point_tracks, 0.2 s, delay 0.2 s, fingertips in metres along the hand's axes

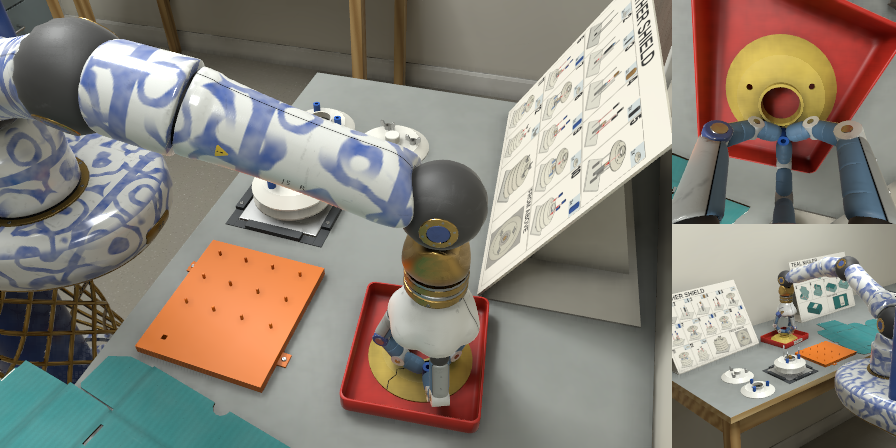R 102 166 678, 6 72 69, 90 27 -36, 8, tips 0 -12 132, 10 6 132, -10 6 132. Base. Camera 614, -6 -72 -69
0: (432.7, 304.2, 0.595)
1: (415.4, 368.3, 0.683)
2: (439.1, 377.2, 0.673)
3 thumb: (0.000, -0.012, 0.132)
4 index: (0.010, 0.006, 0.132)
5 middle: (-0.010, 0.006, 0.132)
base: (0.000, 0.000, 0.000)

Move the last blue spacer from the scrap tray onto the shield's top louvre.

0: (433.0, 288.1, 0.580)
1: (418.6, 357.1, 0.666)
2: (436.1, 363.5, 0.659)
3 thumb: (0.000, -0.009, 0.130)
4 index: (0.007, 0.004, 0.130)
5 middle: (-0.007, 0.004, 0.130)
